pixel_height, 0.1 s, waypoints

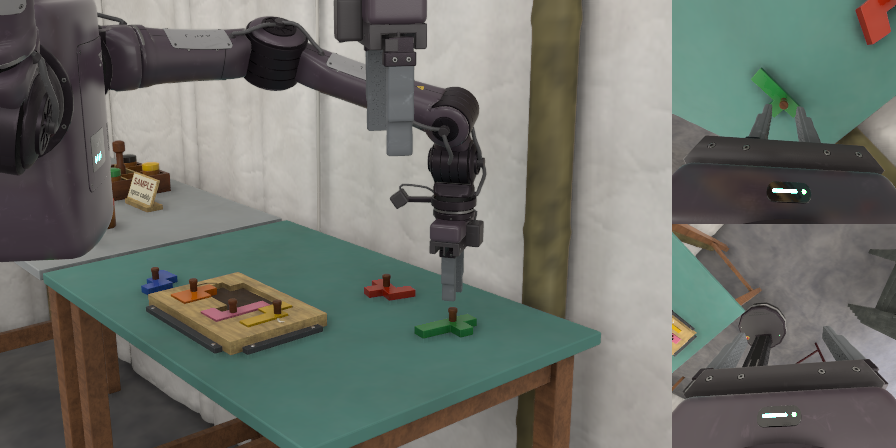R 43 142 802, 0 100 0, 10 0 -100, 110. L 176 505 1384, 0 100 0, 36 0 93, 34. Base. Camera 573, -1 27 96, 100 2 0

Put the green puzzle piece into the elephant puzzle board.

R387127431500500500500 L451299049499501500500 B500501500
